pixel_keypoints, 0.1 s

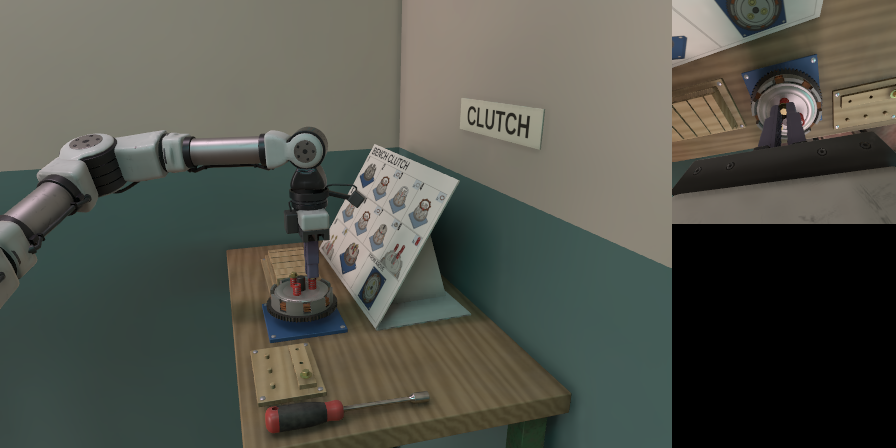R -44 83 922, 2 95 31, 23 30 -93, 9. Base. Camera 464, -2 -95 -31

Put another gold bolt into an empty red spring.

R473473500473559508478573492 B500500500
